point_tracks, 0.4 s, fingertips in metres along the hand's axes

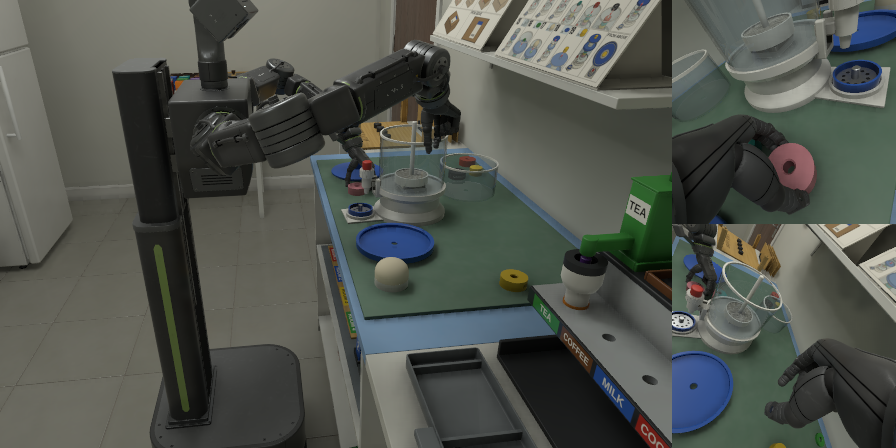R 199 -162 1053, 1 90 44, 55 -37 75, 12, tips 13 22 105, 13 57 106, 6 36 62, -9 33 56, -18 33 50. L 65 -115 1563, -24 95 21, -90 -30 33, 50, tips 13 -9 105, 20 -72 106, 6 -72 105, -9 -34 53, -18 -33 48. Base. Camera 603, -1 -90 -43
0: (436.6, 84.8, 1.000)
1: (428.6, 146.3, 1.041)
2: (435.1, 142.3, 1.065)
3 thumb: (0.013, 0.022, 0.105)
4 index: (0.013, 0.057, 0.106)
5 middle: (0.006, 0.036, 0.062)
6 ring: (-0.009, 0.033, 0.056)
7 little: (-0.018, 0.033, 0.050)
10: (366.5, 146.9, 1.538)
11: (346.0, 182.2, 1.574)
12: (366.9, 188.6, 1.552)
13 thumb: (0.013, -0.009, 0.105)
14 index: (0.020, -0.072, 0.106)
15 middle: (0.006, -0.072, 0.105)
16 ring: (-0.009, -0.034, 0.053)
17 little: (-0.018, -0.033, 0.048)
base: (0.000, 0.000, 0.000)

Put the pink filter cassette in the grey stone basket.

3 thumb: (0.013, 0.021, 0.105)
4 index: (0.012, 0.056, 0.106)
7 little: (-0.017, 0.033, 0.049)
10: (366.8, 135.2, 1.523)
11: (348.6, 172.1, 1.555)
12: (365.3, 176.8, 1.537)
13 thumb: (0.014, -0.026, 0.103)
14 index: (0.019, -0.063, 0.105)
15 middle: (0.005, -0.063, 0.104)
16 ring: (-0.009, -0.034, 0.051)
17 little: (-0.018, -0.033, 0.045)
